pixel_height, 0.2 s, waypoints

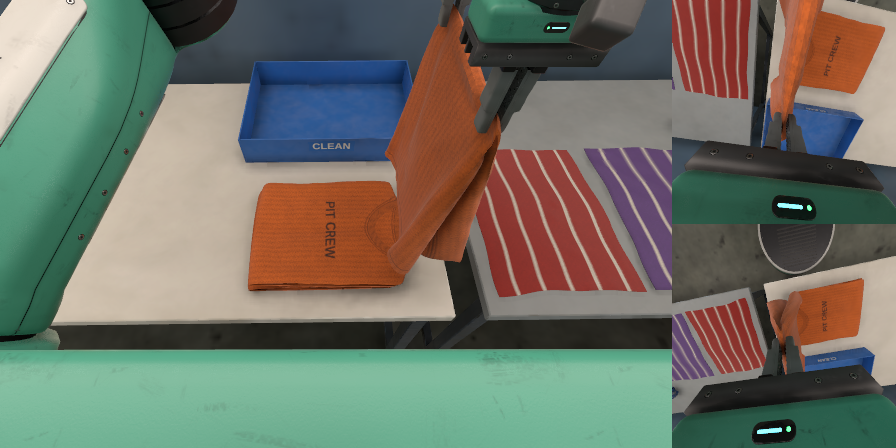R 169 237 286, -1 100 -1, -100 -1 0, 7. L 167 235 510, 1 100 0, -100 1 -1, 8. Base. Head 0 57. Camera 667, 0 84 54, 100 0 0

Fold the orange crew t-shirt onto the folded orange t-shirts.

R500125421500500499501 L457022422501499499499 B500500500
